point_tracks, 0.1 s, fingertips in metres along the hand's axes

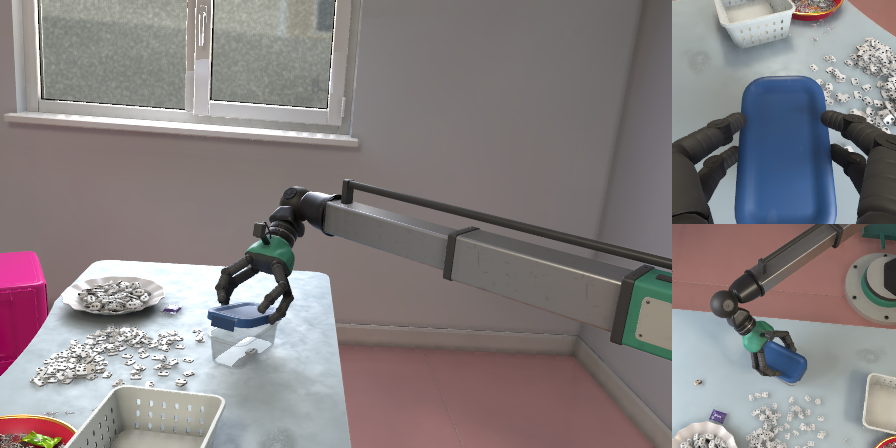R -167 154 1166, -36 79 -50, -91 -17 38, 68, tips 18 -42 144, 18 42 144, -18 50 144, -18 -50 144. Camera 553, 8 -96 -26
0: (271.2, 253.5, 1.227)
1: (265.4, 311.6, 1.150)
2: (224.4, 301.0, 1.183)
3 thumb: (0.018, -0.042, 0.144)
4 index: (0.018, 0.042, 0.144)
5 middle: (-0.018, 0.050, 0.144)
6 ring: (-0.018, -0.050, 0.144)

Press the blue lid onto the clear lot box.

0: (270.1, 254.2, 1.224)
1: (264.4, 312.6, 1.147)
2: (223.2, 301.9, 1.181)
5 middle: (-0.018, 0.005, 0.134)
6 ring: (-0.018, -0.005, 0.134)
